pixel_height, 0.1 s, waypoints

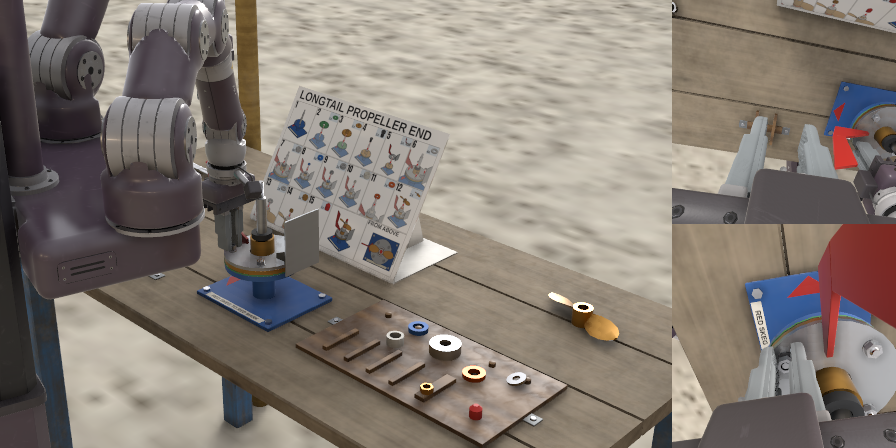R -193 837 1738, 0 100 1, 69 0 73, 14. L -243 638 1973, 0 100 0, 71 0 -71, 30. Base. Camera 945, 0 42 91, 100 0 0

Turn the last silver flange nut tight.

R228240108500464499508 L210094307501500500500 B500499500
